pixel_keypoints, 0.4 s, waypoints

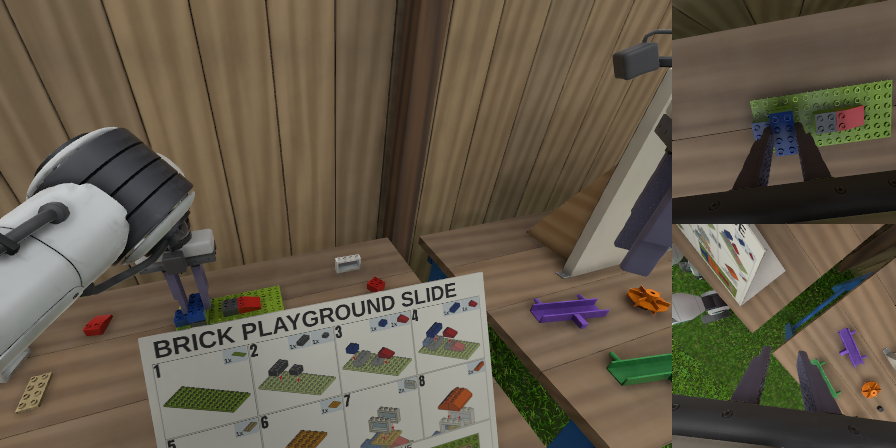R 346 31 367, 0 83 55, 50 -48 72, 38. L -292 167 660, 0 83 55, 96 -16 23, 30. Base. Camera 554, 0 -83 -56

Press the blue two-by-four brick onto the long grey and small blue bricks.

R855391504799560503790519503 L347561517372622513352629517 B500500500
